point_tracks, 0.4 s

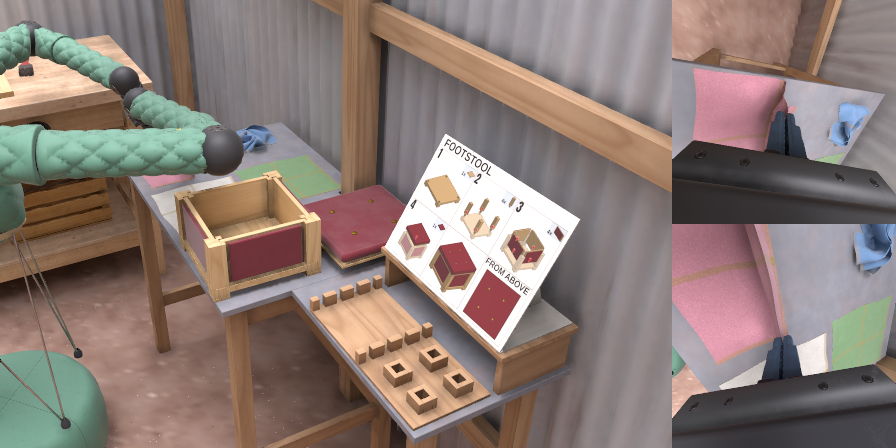R -475 -205 2257, 38 65 66, 79 -60 13, 2. L -557 -295 2400, 38 65 66, 79 -60 14, 2. Base. Camera 1103, 1 -85 -53
0: (155.3, 125.4, 2.178)
1: (173.9, 156.9, 2.256)
2: (179.8, 152.6, 2.258)
10: (139.6, 102.1, 2.320)
11: (163.1, 128.5, 2.401)
12: (157.5, 132.5, 2.398)
base: (0.000, 0.000, 0.000)

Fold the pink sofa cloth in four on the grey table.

0: (137.9, 138.1, 2.175)
1: (162.0, 166.0, 2.254)
2: (166.9, 161.4, 2.255)
10: (123.9, 113.7, 2.316)
11: (151.4, 136.4, 2.397)
12: (146.4, 140.9, 2.396)
